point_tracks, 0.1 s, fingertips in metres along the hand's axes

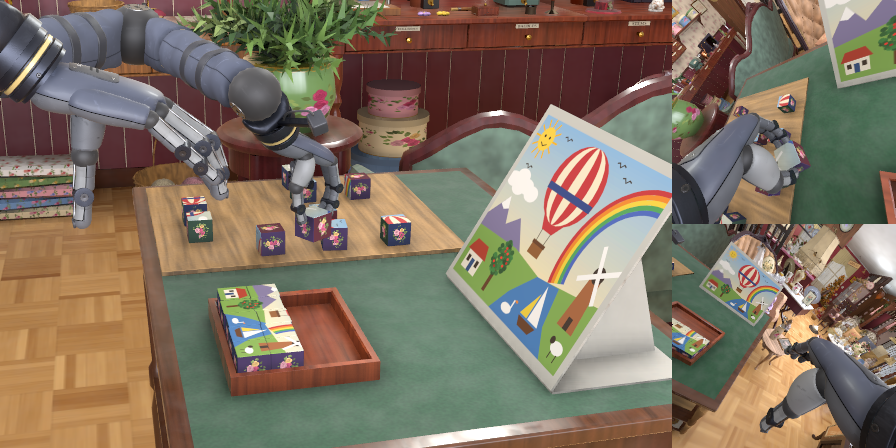R -163 -23 817, 19 90 38, 95 -26 15, 96, tips 15 -12 123, 21 106 124, 4 106 125, -13 107 122, -28 104 102. L -34 -19 1425, -1 94 35, -66 25 -71, 36, tips 15 -21 124, 23 -71 125, 6 -72 125, -10 -42 57, -22 -42 51. Camera 578, 2 -94 -35
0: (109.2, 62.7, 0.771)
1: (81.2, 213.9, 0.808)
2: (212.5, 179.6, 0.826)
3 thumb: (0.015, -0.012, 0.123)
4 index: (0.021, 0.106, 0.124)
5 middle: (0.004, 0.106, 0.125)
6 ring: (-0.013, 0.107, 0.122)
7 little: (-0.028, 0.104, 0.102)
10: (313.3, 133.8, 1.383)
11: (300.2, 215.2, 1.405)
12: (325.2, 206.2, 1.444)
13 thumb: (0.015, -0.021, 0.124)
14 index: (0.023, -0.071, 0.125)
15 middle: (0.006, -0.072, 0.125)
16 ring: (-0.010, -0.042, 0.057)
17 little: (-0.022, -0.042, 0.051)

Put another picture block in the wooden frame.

0: (109.3, 62.7, 0.770)
1: (81.4, 214.0, 0.807)
2: (212.7, 179.6, 0.825)
10: (315.1, 146.2, 1.321)
11: (306.7, 230.3, 1.346)
12: (321.1, 222.1, 1.379)
13 thumb: (0.015, -0.031, 0.123)
14 index: (0.023, -0.066, 0.124)
15 middle: (0.006, -0.066, 0.123)
16 ring: (-0.011, -0.043, 0.056)
